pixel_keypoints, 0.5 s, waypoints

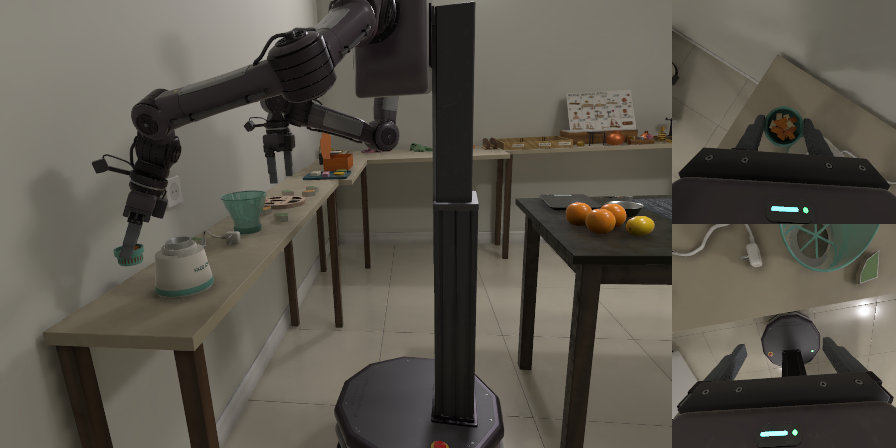R -157 -140 1264, 7 96 27, 25 -27 93, 110. L -411 47 867, -34 93 13, -30 -23 92, 54. Base. Camera 383, -6 -96 -26

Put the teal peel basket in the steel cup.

R441364500436432500453421500 L349410580337482581331493591 B500500500
